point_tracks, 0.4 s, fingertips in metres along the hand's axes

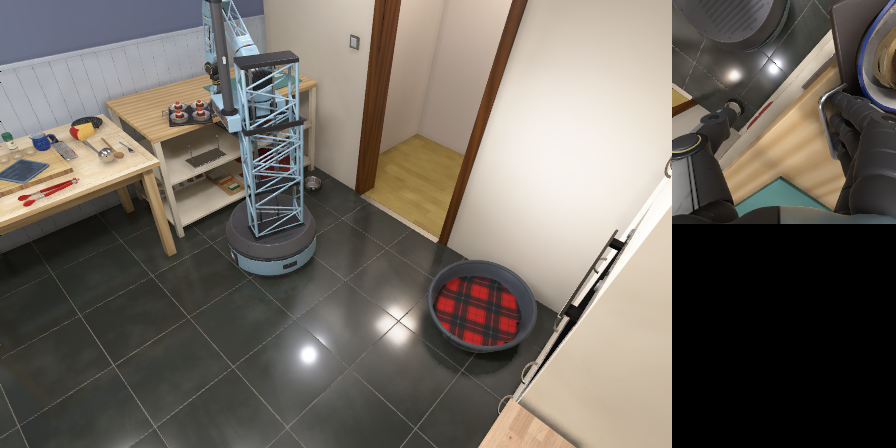R -735 -747 2646, 4 76 65, -99 -3 10, 124, tips 0 -74 176, 30 65 179, 0 73 178, -30 78 177. Base. Camera 2085, 5 -75 -66
0: (218.7, 91.3, 2.568)
1: (233.5, 109.1, 2.639)
2: (212.3, 109.0, 2.653)
3 thumb: (0.000, -0.074, 0.176)
4 index: (0.030, 0.065, 0.179)
5 middle: (0.000, 0.073, 0.178)
6 ring: (-0.030, 0.078, 0.177)
base: (0.000, 0.000, 0.000)

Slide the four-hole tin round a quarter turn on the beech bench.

0: (215.8, 96.0, 2.515)
1: (229.8, 115.4, 2.569)
2: (210.7, 113.1, 2.612)
3 thumb: (0.000, -0.075, 0.176)
4 index: (0.030, 0.085, 0.176)
6 ring: (-0.030, 0.061, 0.180)
